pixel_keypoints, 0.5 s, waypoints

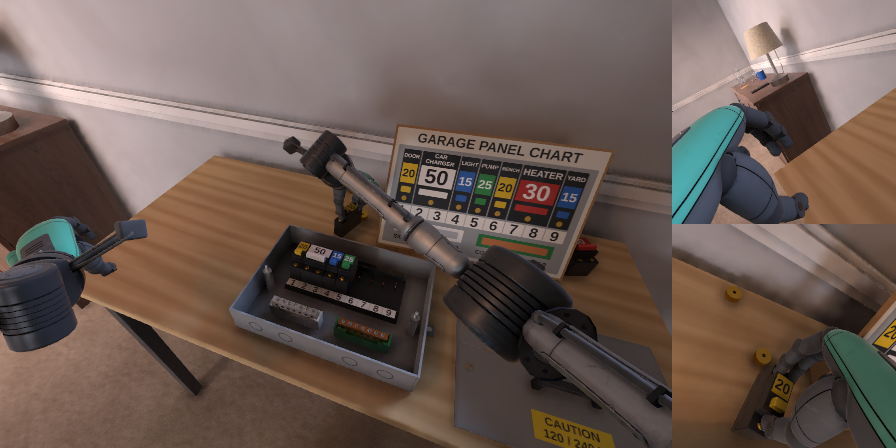R 33 -35 686, -1 72 69, 65 -52 55, 38, tips 15 18 124, 23 71 125, 6 71 126, -10 41 58, -21 40 53. L -386 46 471, -20 27 94, 69 72 -6, 48, tips 15 -15 124, 24 -78 125, 6 -78 125, -10 -40 66, -21 -39 60. Base. Camera 532, 1 -73 -68

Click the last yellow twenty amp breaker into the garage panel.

R528388314513466367525447357t503529492i498484496m500486495r499501498l500500500 L206515500275566499246517500t500501500i500501500m500500500r500500500l500500499 B500500500
